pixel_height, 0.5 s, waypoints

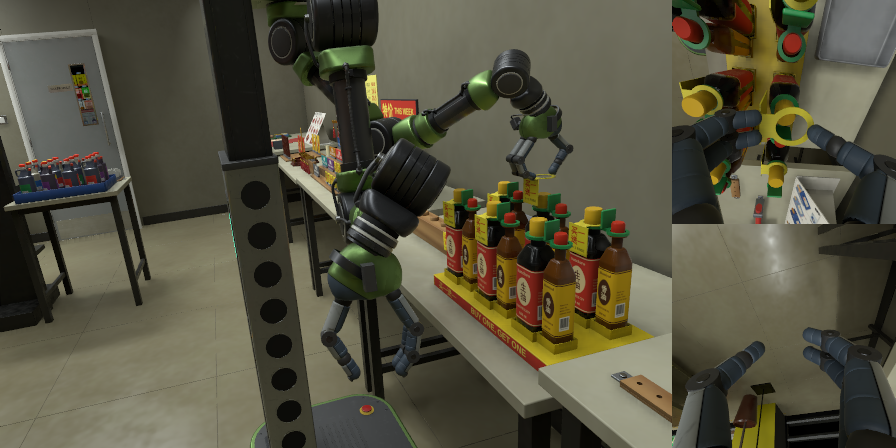R 16 337 505, 3 98 -21, 99 -1 10, 42, tips 0 -30 145, 12 29 147, -12 29 146. L 423 238 1000, 2 100 0, 96 -2 27, 44, tips 0 32 130, 12 -30 130, -12 -29 131. Base. Camera 536, -3 29 96, 99 10 0

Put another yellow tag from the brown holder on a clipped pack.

R378367196500500500501t500501500i500500500m500500500 L541177296501500500485t500496499i500501500m500504498 B500499500
